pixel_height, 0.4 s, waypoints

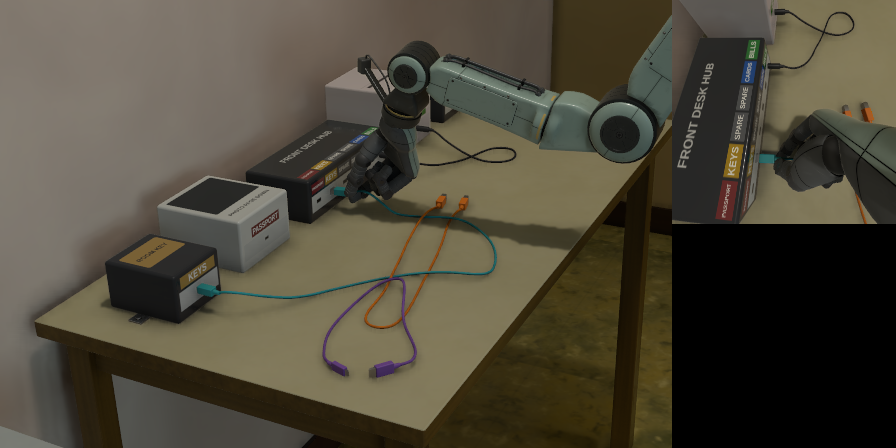R -7 760 1772, -71 69 -13, 53 65 54, 0, tips 26 59 144, 27 77 152, 7 49 77, -13 45 71. Base. Camera 805, -2 42 91, 100 5 0

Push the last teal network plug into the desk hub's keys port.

R344189047500500500500t502504498i500489497m500500500r500500500 B500500500
